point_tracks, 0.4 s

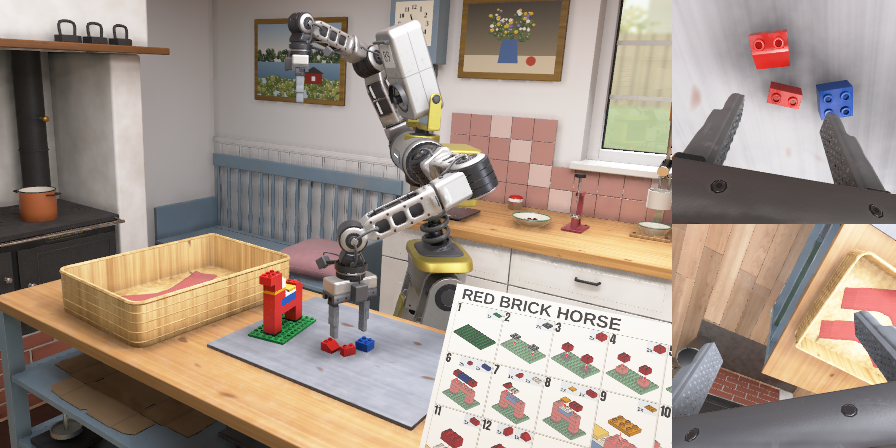R -107 -373 1817, -3 97 24, 5 24 -97, 110. L 27 229 1347, -3 97 24, 84 -11 53, 64. Base. Camera 618, 3 -97 -24
0: (299.6, 54.4, 1.788)
1: (299.0, 95.6, 1.880)
2: (298.8, 97.5, 1.754)
10: (349.5, 275.4, 1.317)
11: (363.3, 323.7, 1.369)
12: (331.3, 331.3, 1.324)
base: (0.000, 0.000, 0.000)

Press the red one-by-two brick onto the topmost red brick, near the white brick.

0: (299.6, 54.5, 1.788)
1: (298.9, 95.6, 1.880)
2: (298.7, 97.6, 1.754)
10: (349.7, 278.2, 1.319)
11: (363.4, 326.3, 1.371)
12: (331.6, 334.0, 1.326)
